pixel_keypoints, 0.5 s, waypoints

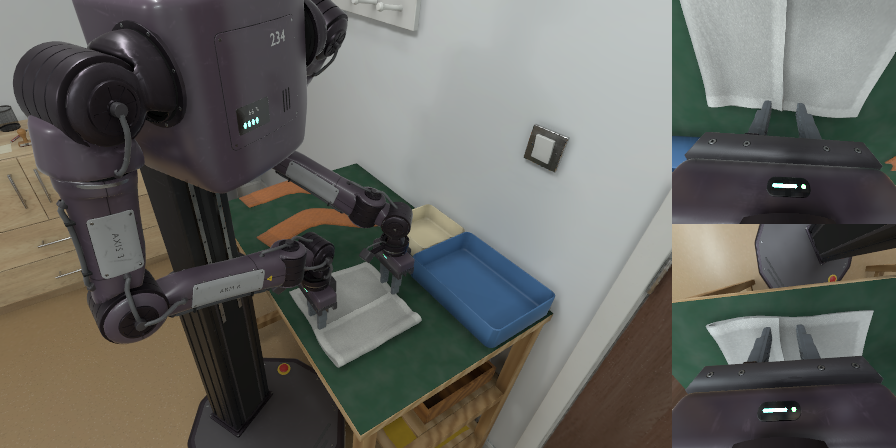R -45 223 960, 0 79 61, -50 -53 69, 35. L 140 156 1048, 0 79 61, -50 -53 69, 35. Base. Camera 803, 1 -79 -61

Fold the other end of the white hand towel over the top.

R458532591465593589456577581 L531496577525540568534554575 B500500500
